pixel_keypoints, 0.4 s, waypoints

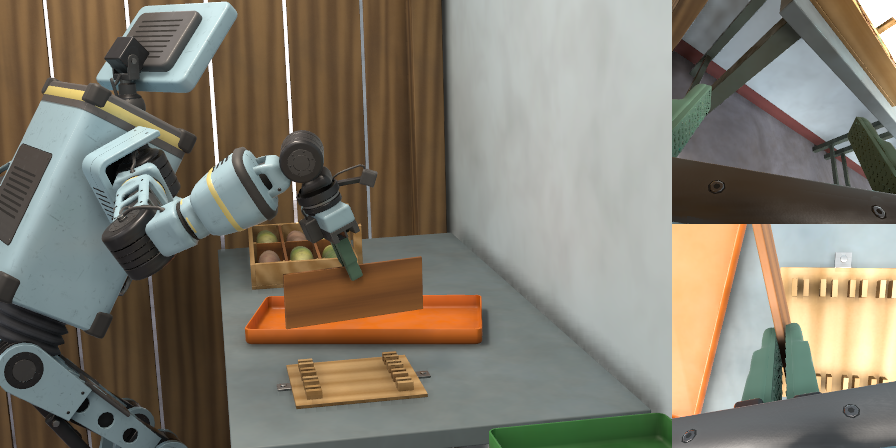R 27 75 1647, 38 87 32, 36 18 -92, 5. L -508 85 2525, 97 25 -5, 4 -37 -93, 110. Base. Camera 585, -5 -98 -21

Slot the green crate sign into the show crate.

R492435581511522583517524588 L250532500 B500500500
